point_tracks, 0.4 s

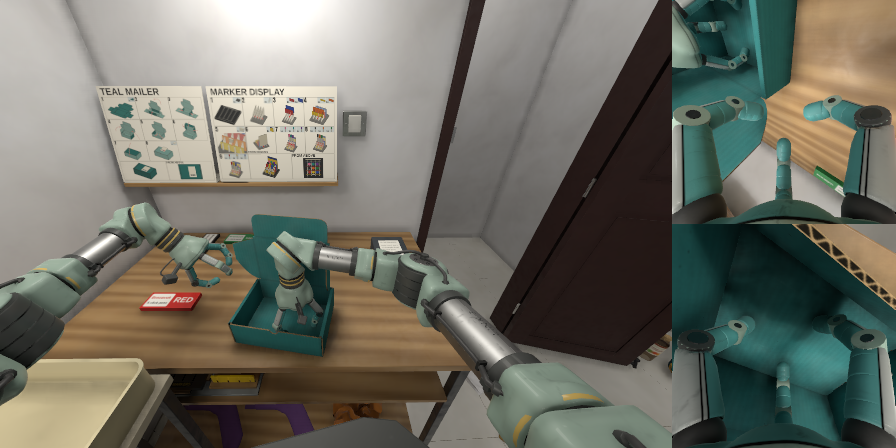R -106 267 619, 0 86 51, -99 -8 13, 73, tips 0 -45 146, 39 21 146, -38 21 146. L -311 140 639, 62 61 50, -68 73 -5, 48, tips 0 32 132, 28 -16 133, -27 -16 132. Base. Head -12 30. Camera 560, 0 -86 -50
0: (292.6, 288.4, 0.559)
1: (313.0, 321.7, 0.613)
2: (280.6, 317.1, 0.625)
3: (0.000, -0.045, 0.146)
4: (0.039, 0.021, 0.146)
5: (-0.038, 0.021, 0.146)
10: (186.3, 248.9, 0.579)
11: (217.7, 281.0, 0.637)
12: (234.5, 263.2, 0.641)
13: (0.000, 0.032, 0.132)
14: (0.028, -0.016, 0.133)
15: (-0.027, -0.016, 0.132)
base: (0.000, 0.000, 0.000)
head: (-0.211, 0.528)

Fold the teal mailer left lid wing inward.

0: (293.8, 293.6, 0.567)
1: (313.9, 326.1, 0.621)
2: (281.9, 321.5, 0.634)
3: (0.000, -0.043, 0.147)
4: (0.037, 0.023, 0.149)
5: (-0.038, 0.026, 0.148)
10: (202.5, 246.6, 0.593)
11: (234.9, 277.8, 0.644)
12: (249.7, 259.7, 0.642)
base: (0.000, 0.000, 0.001)
